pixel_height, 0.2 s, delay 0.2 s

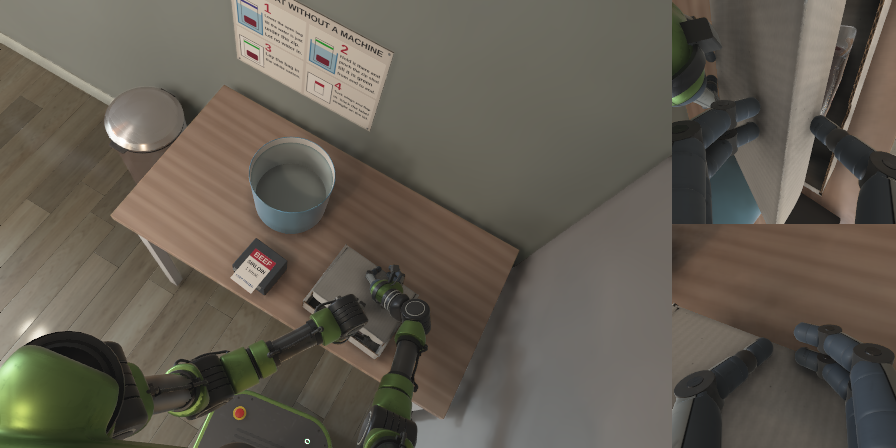R 296 1392 444, 12 69 71, 99 -1 -16, 17, tips 0 -18 146, 12 17 146, -12 16 146. L 188 1350 306, 32 83 46, -47 56 -68, 41, tips 0 31 145, 12 -28 147, -12 -28 146. Base. Camera 1481, 10 92 39, 99 -11 0

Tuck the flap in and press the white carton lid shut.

R383272082499500501502t500500500i500500500m500504503 L346318104512500491483t500494500i500505499m500504499 B500500500
